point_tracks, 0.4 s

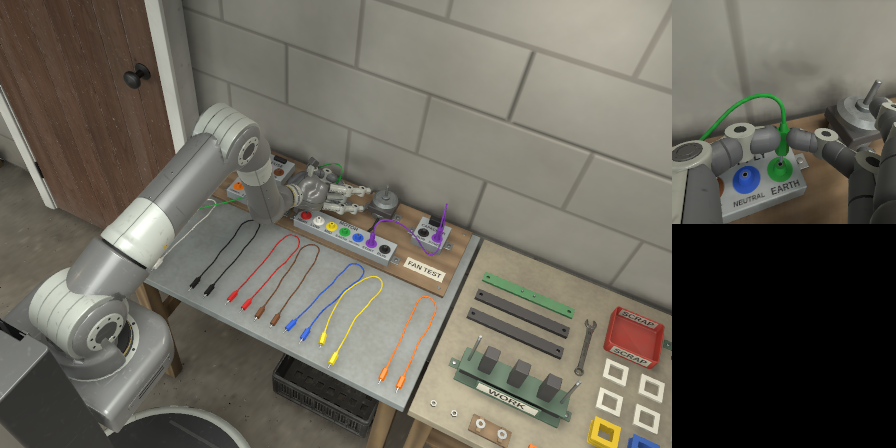R 9 -121 1651, 66 -25 71, 69 58 -43, 5, tips 0 -16 158, 30 95 176, 0 12 160, -30 97 176. Base. Camera 1289, 6 -64 -77
0: (308.6, 189.1, 1.566)
1: (335.2, 177.5, 1.656)
2: (341.3, 182.4, 1.646)
3: (0.000, -0.016, 0.158)
4: (0.030, 0.095, 0.176)
5: (0.000, 0.012, 0.160)
6: (-0.030, 0.097, 0.176)
base: (0.000, 0.000, 0.000)

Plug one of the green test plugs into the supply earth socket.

0: (308.6, 190.1, 1.572)
1: (335.7, 179.1, 1.661)
2: (340.6, 183.0, 1.653)
3: (0.000, -0.008, 0.153)
5: (0.000, -0.002, 0.152)
6: (-0.030, 0.096, 0.176)
base: (0.000, 0.000, 0.001)
